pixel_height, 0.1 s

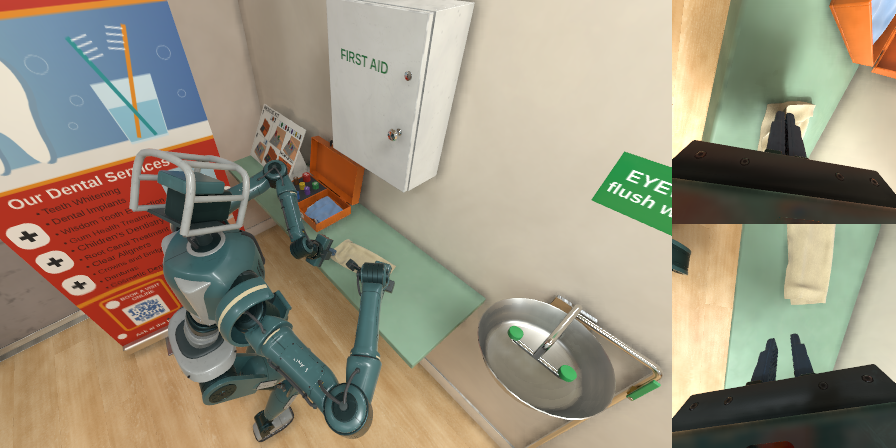R 110 812 563, 19 88 43, 36 -47 80, 20. L -48 907 797, 46 71 54, 46 -70 54, 2. Base. Camera 935, -3 69 73, 100 4 0

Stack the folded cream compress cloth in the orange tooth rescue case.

R380286122 L331251029500500500518 B500500500
